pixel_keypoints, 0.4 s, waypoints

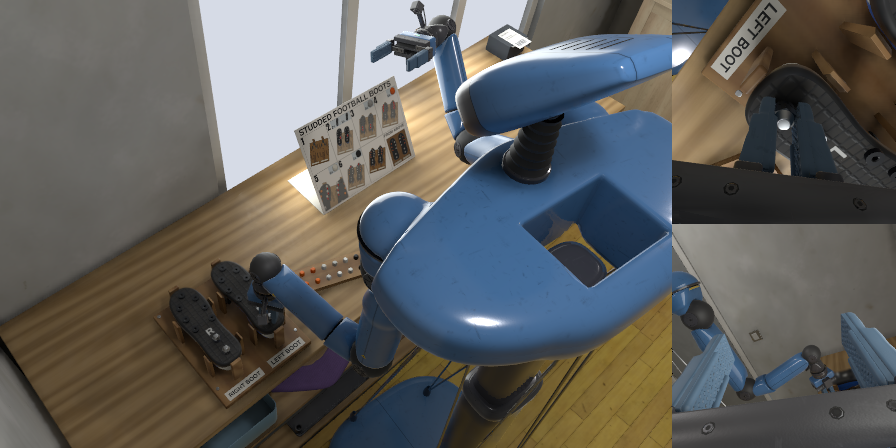R 136 -396 1512, -63 51 -59, -77 -34 54, 94. L -174 241 1651, -4 62 79, -97 -22 13, 17. Base. Camera 2388, 4 -61 -79

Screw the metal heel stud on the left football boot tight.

R582230500 L431599500431628504435641497 B500500500
